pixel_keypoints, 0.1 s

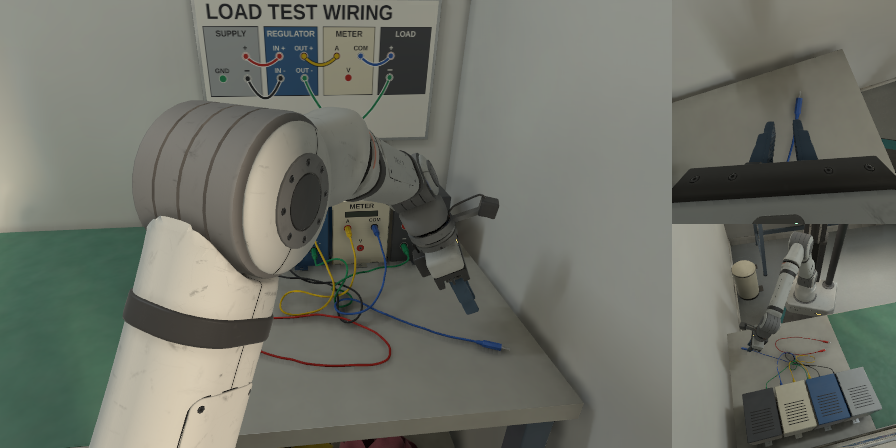R 212 122 669, 49 80 34, -12 45 -89, 22. Base. Camera 480, 1 -89 -45

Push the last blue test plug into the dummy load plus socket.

R612540498643623481642647482 B500500500
